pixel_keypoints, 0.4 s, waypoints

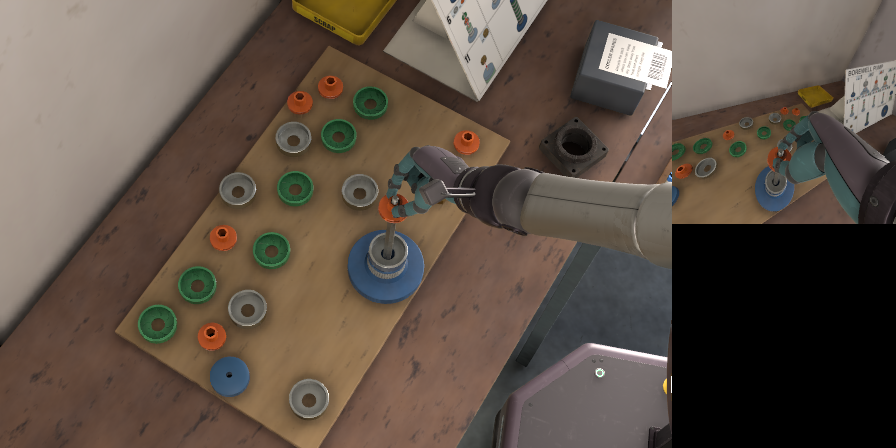R 83 -32 1387, -49 46 74, -22 -89 40, 4, tips 15 33 124, 16 60 125, 7 45 62, -10 42 56, -22 42 51. Camera 1500, 1 -42 -91

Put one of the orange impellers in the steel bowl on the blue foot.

R605426537559497536555479534t501513496i501489496m500500500r500501500l501499500
